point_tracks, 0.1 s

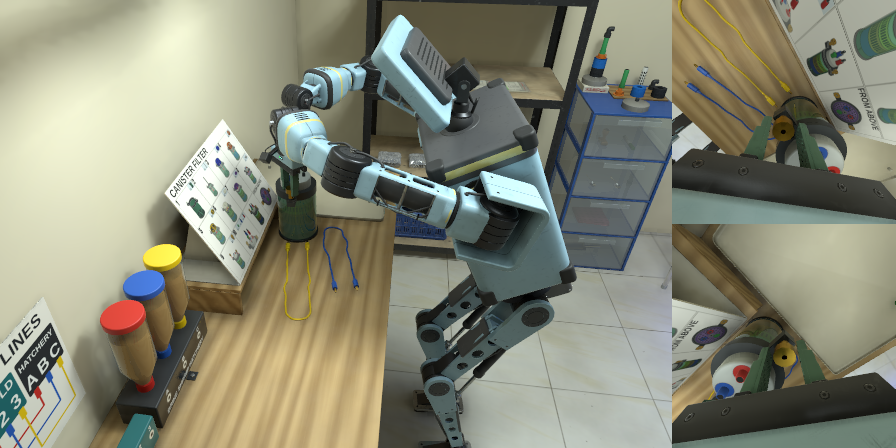R -113 -196 1620, 0 82 57, 60 -46 66, 35. L -131 -101 1480, 0 82 57, -60 -46 65, 35. Base. Camera 977, 0 -82 -57
0: (297.4, 125.0, 1.551)
1: (293.1, 164.0, 1.601)
2: (304.5, 157.3, 1.638)
10: (287.2, 149.9, 1.411)
11: (284.2, 183.7, 1.498)
12: (294.6, 191.6, 1.462)
base: (0.000, 0.000, 0.000)

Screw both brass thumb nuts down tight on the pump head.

0: (297.4, 125.0, 1.551)
1: (296.9, 164.7, 1.597)
2: (301.0, 156.5, 1.642)
10: (287.6, 150.1, 1.411)
11: (281.3, 185.4, 1.490)
12: (297.7, 190.0, 1.471)
